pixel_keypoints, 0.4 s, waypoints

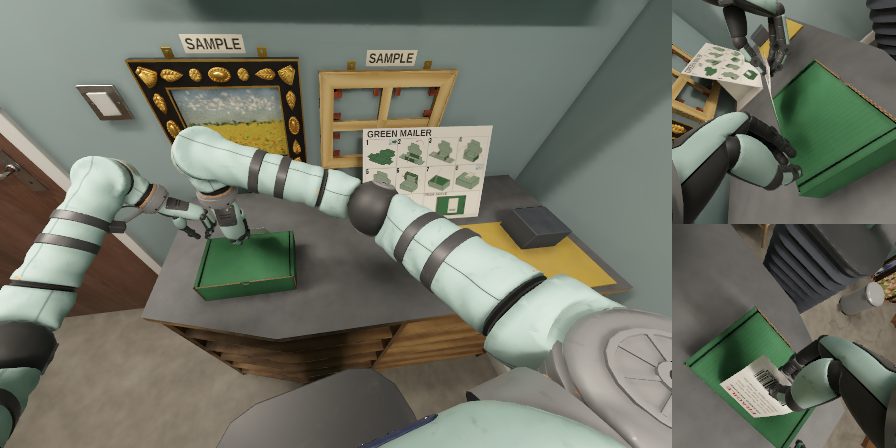R -209 12 514, -13 14 98, 12 98 -13, 0, tips 13 35 103, 17 43 104, 4 43 104. L -335 27 559, -6 68 73, -95 20 -26, 9, tips 13 -29 104, 18 -50 105, 3 -50 105. Base. Head -18 44. Camera 569, 2 -67 -74

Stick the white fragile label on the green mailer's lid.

R396525539411521530412534531t501510496i499492497m500496498 L350461504363517502378513505t500500500i500500500 B500500500
